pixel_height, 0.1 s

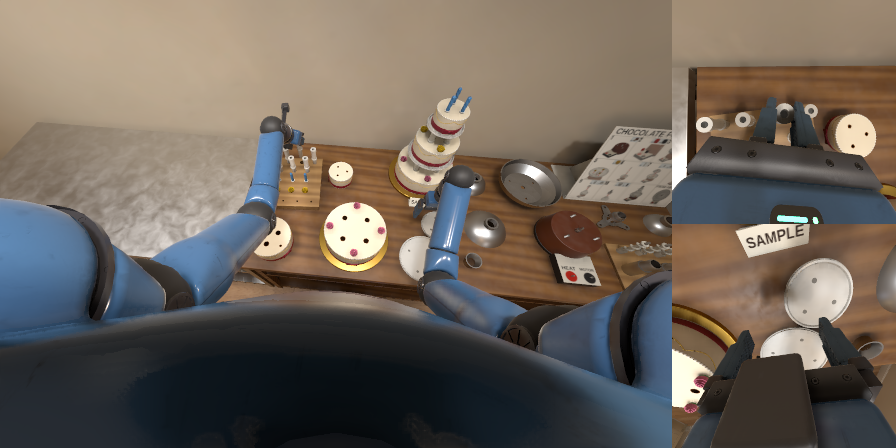R 350 744 388, 0 100 0, 99 0 -11, 94. L -155 685 704, 19 78 59, 95 0 -31, 23. Base. Camera 854, 0 90 43, 100 0 0

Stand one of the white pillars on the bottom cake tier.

R429214110 L298133217499504500495 B500500500
